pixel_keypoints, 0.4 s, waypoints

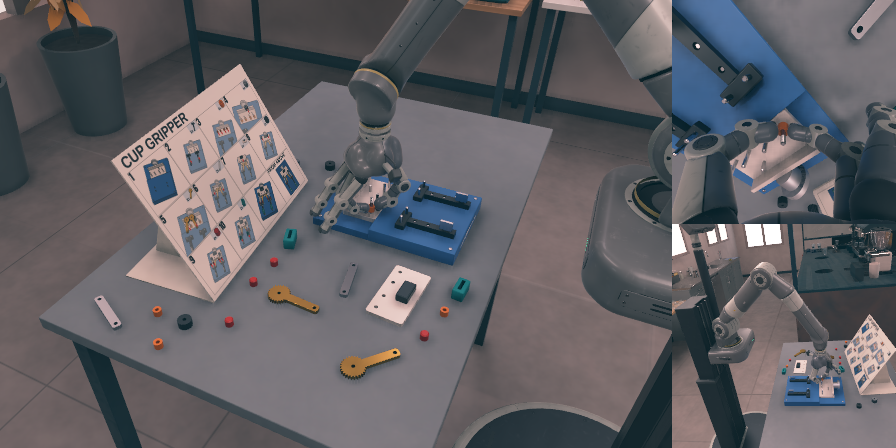R 72 -31 1196, 0 79 61, -94 20 -26, 10, tips 0 -19 158, 30 111 168, 0 14 160, -30 110 168. Base. Camera 750, 0 -79 -61

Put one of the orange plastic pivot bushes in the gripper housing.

R536403500538475500528479501i500501499r500500500
